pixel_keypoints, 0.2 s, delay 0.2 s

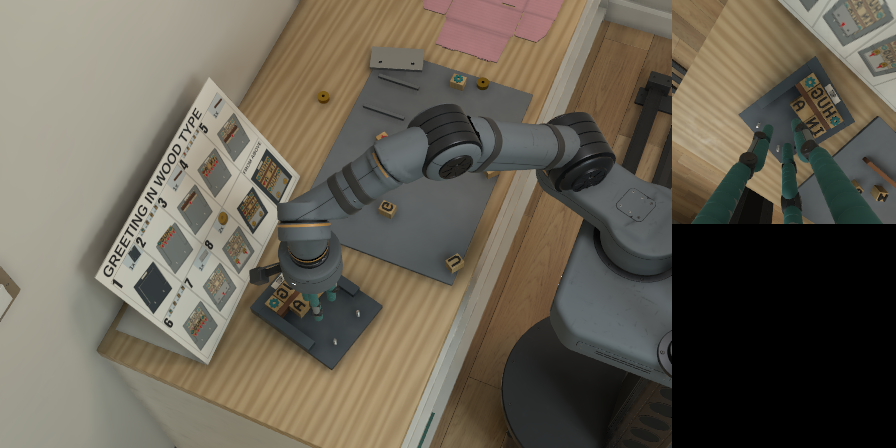R -30 135 1689, 6 47 88, -85 -44 29, 34. Base. Camera 1644, -6 -47 -88

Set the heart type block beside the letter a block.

R496484524518527528483537517 B500500500
